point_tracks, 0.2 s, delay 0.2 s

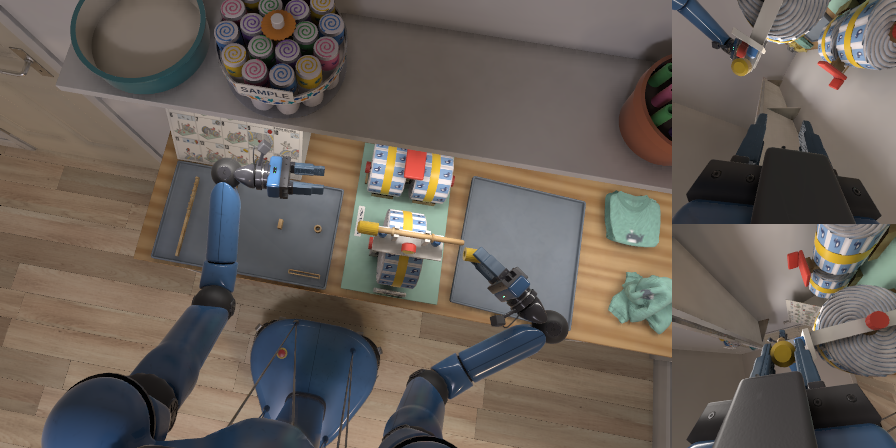R 342 77 1006, -67 -71 23, 0 31 95, 31. L -41 -108 1021, 100 7 6, 2 -84 54, 47. Base. Camera 1312, 0 -22 -98
0: (514.6, 292.2, 0.978)
1: (480.2, 252.5, 0.981)
2: (473.3, 257.5, 1.030)
10: (269.1, 175.4, 1.013)
11: (318.9, 168.4, 1.039)
12: (317.7, 190.0, 1.003)
base: (0.000, 0.000, 0.000)

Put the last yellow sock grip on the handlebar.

0: (515.7, 283.5, 0.983)
1: (480.4, 244.9, 0.998)
2: (477.6, 246.7, 1.018)
10: (268.8, 175.5, 1.014)
11: (318.6, 168.5, 1.039)
12: (317.3, 190.1, 1.002)
